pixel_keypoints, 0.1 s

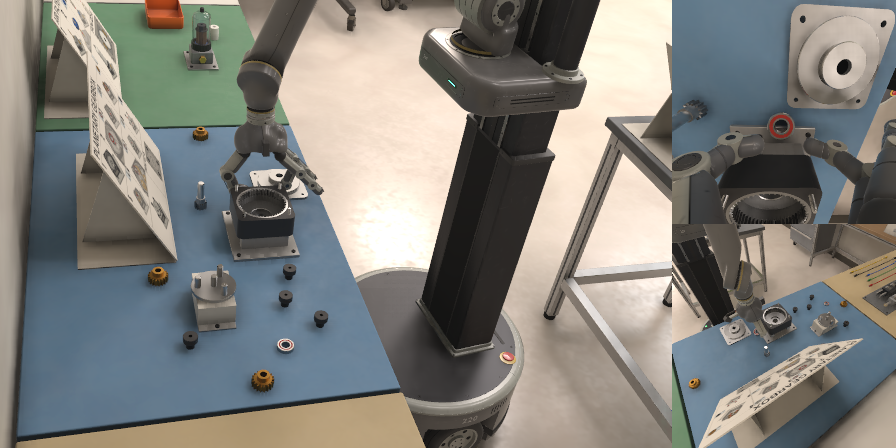R -168 -69 1733, -6 85 52, 96 -9 26, 47, tips 0 -36 158, 30 125 157, 0 34 160, -30 125 157. Base. Camera 1044, 12 -79 -59

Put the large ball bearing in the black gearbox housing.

R424382501410456502437452501t500500500i500500500m500498500r500500500
